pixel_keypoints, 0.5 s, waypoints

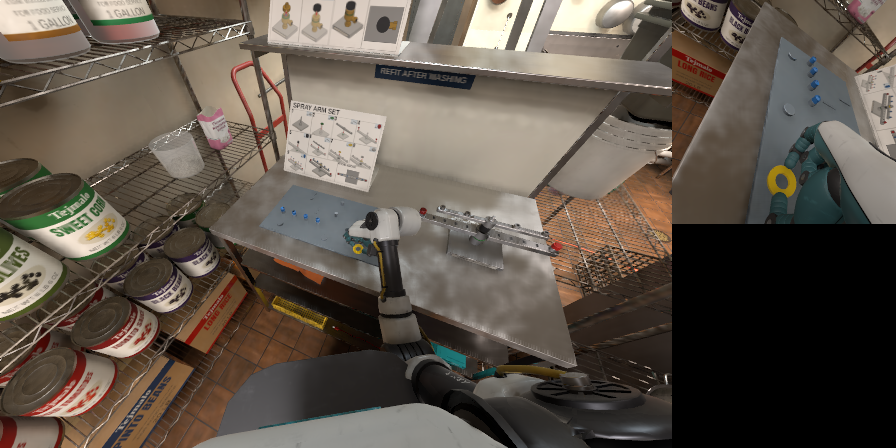R 73 83 740, 0 66 75, -79 -46 40, 17, tips 17 24 107, 18 67 108, 6 45 65, -10 42 58, -22 41 53. Base. Camera 1525, 0 -66 -75

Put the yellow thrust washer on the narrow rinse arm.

R553487480549526486543521479t500502498i500496498m500500500r500499501l500500500
